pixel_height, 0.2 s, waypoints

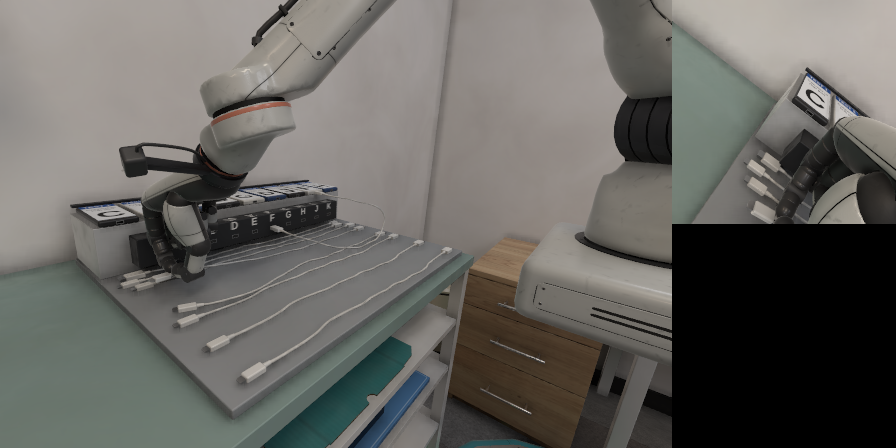R -233 219 454, -9 99 8, -77 -12 62, 0, tips 23 55 154, 27 72 156, 10 64 89, -14 60 79, -31 60 71. Base. Camera 254, 1 27 96, 100 -5 0

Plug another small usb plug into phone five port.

R176272039500500500500t502508496i501492495m500501499r499502499l501500500 B500500500
